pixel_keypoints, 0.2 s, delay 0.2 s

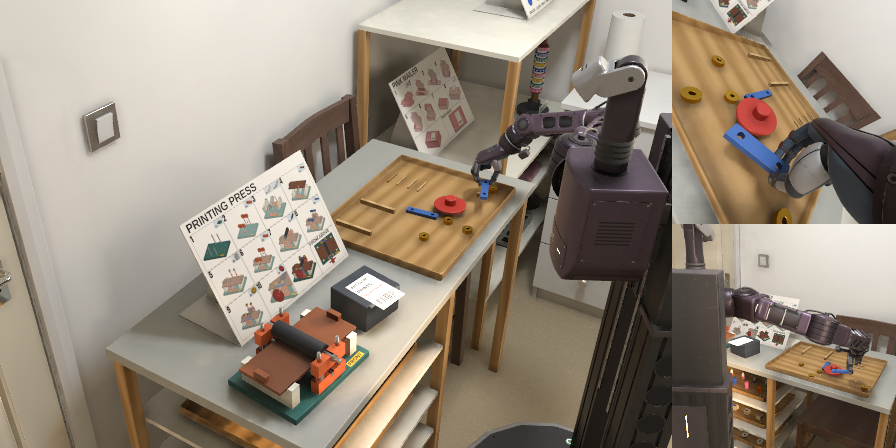R 420 -120 2147, 0 84 55, -98 -12 17, 15, tips 13 25 104, 20 53 105, 6 53 105, -8 34 48, -18 34 43. Base. Camera 1153, 0 -84 -55

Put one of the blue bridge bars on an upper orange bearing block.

R652373498650431498644430497t501515495i499493498m500494497r500500500l500500500 B500500500
